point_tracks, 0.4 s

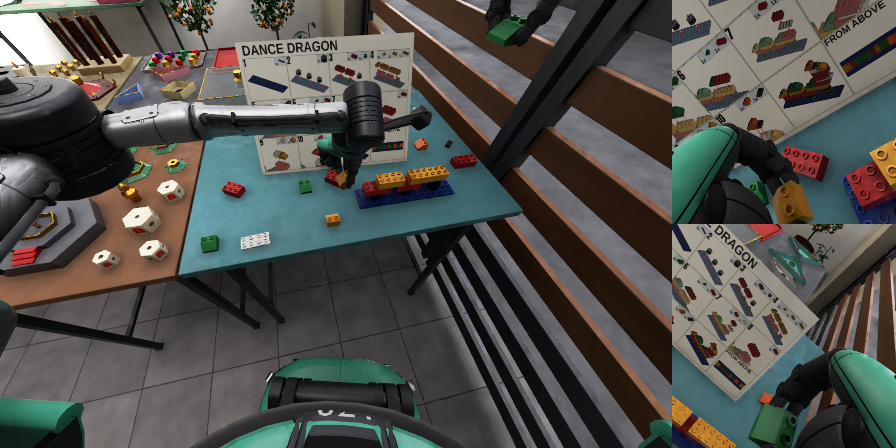R 225 -253 286, 1 57 82, -29 -78 55, 26, tips 16 25 124, 23 66 125, 6 66 125, -10 43 56, -22 42 51. L 22 -108 507, 1 58 81, 28 78 -56, 26, tips 15 -25 124, 24 -66 125, 7 -66 125, -10 -40 59, -21 -40 54. Base. Head 3 44. Camera 1224, -1 -57 -82
0: (602.4, -160.5, 0.188)
1: (524.7, 30.7, 0.274)
2: (498.8, 20.1, 0.299)
3: (0.016, 0.025, 0.124)
4: (0.023, 0.066, 0.125)
5: (0.006, 0.066, 0.125)
6: (-0.010, 0.043, 0.056)
7: (-0.022, 0.042, 0.051)
10: (346.7, 125.8, 0.410)
11: (347.8, 182.2, 0.494)
12: (341.8, 168.9, 0.520)
13: (0.015, -0.025, 0.124)
14: (0.024, -0.066, 0.125)
15: (0.007, -0.066, 0.125)
16: (-0.010, -0.040, 0.059)
17: (-0.021, -0.040, 0.054)
base: (0.000, 0.000, 0.000)
head: (0.052, 0.768)

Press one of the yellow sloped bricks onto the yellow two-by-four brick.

0: (603.2, -161.5, 0.187)
1: (520.4, 28.4, 0.277)
2: (503.0, 21.2, 0.294)
3: (0.018, 0.053, 0.114)
4: (0.022, 0.051, 0.121)
5: (0.005, 0.053, 0.120)
6: (-0.010, 0.044, 0.055)
7: (-0.021, 0.041, 0.051)
10: (374.2, 121.9, 0.413)
11: (369.1, 176.1, 0.503)
12: (365.5, 167.0, 0.520)
13: (0.018, -0.054, 0.114)
14: (0.022, -0.051, 0.120)
15: (0.006, -0.052, 0.119)
16: (-0.010, -0.041, 0.057)
17: (-0.021, -0.041, 0.052)
